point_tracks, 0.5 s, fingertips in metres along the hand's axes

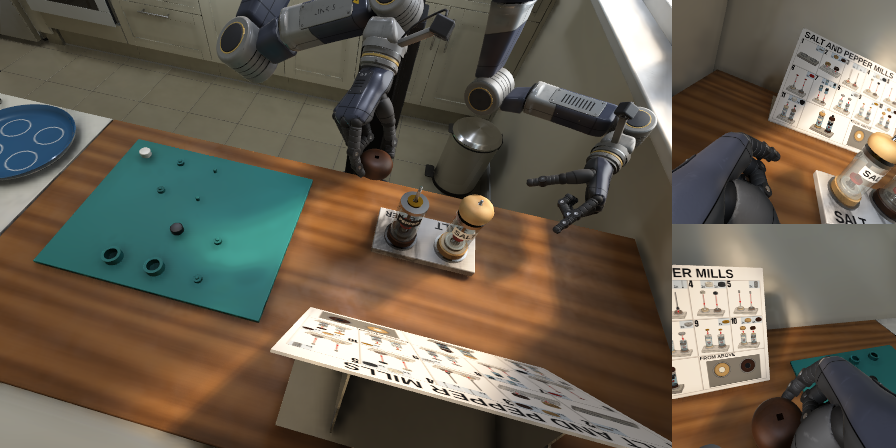R 64 -105 571, 24 81 54, -76 50 -42, 34, tips 15 13 124, 15 80 126, 6 45 62, -10 43 56, -22 42 50. L 419 -39 692, -89 33 30, -11 -82 57, 72, tips 15 12 123, 15 -106 124, 6 -44 74, -10 -40 66, -22 -39 59. Base. Camera 1463, 7 -57 -82
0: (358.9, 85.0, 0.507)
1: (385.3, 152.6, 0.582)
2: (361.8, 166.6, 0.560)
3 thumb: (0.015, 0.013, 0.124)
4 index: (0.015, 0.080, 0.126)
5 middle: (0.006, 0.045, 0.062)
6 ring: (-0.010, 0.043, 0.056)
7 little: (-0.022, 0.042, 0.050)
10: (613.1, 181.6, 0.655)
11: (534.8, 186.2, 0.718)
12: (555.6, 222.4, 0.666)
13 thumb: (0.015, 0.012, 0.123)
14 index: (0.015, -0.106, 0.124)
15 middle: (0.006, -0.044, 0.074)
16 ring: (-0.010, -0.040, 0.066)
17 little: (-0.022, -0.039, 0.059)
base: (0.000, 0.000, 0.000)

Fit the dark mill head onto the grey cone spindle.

0: (383.6, 89.2, 0.504)
1: (403.9, 158.4, 0.576)
2: (387.7, 168.7, 0.560)
3 thumb: (0.016, 0.029, 0.123)
4 index: (0.017, 0.064, 0.124)
5 middle: (0.006, 0.045, 0.063)
7 little: (-0.021, 0.041, 0.051)
10: (613.2, 181.5, 0.655)
11: (534.8, 186.1, 0.718)
12: (555.7, 222.3, 0.666)
15 middle: (0.006, -0.043, 0.075)
17 little: (-0.021, -0.039, 0.060)
